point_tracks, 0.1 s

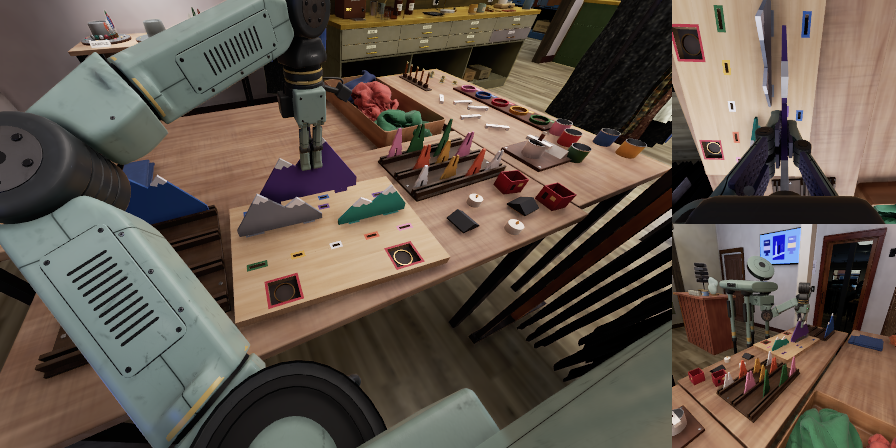R -55 -138 520, -1 69 73, -34 -69 64, 5. Base. Camera 1308, 0 -68 -73
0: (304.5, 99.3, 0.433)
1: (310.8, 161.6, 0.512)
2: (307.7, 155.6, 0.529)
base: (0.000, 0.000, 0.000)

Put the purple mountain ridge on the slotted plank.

0: (332.9, 99.6, 0.450)
1: (334.7, 159.1, 0.532)
2: (331.8, 154.4, 0.545)
